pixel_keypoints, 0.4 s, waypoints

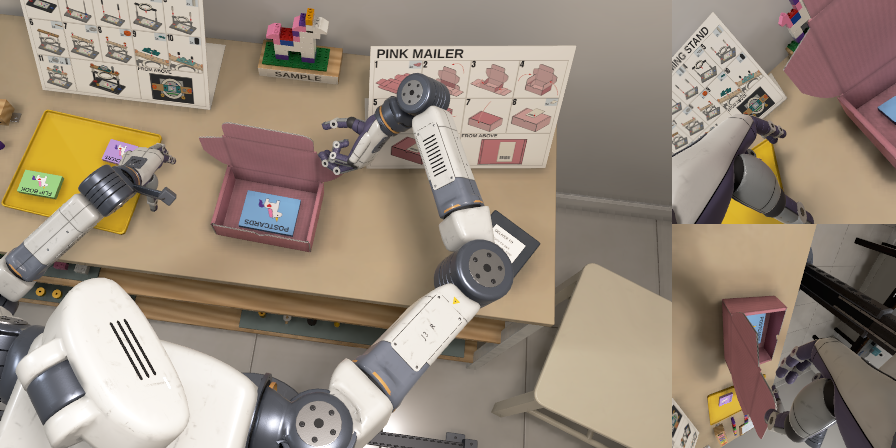R -15 -160 1203, -86 -20 47, -4 94 33, 40, tips 15 19 124, 23 74 125, 6 74 125, -10 40 66, -22 39 59. L -371 -88 1323, 1 33 94, -19 93 -33, 96, tips 15 8 124, 24 -102 126, 7 -103 125, -10 -40 66, -22 -39 60. Base. Camera 1330, 0 -35 -94

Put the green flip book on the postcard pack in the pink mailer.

R547388500492350499491399501t500499500i500500500m500500500r500500500l501500500 L237389519251461518267392517t500501500i500500500m500500500r500500500l500500500
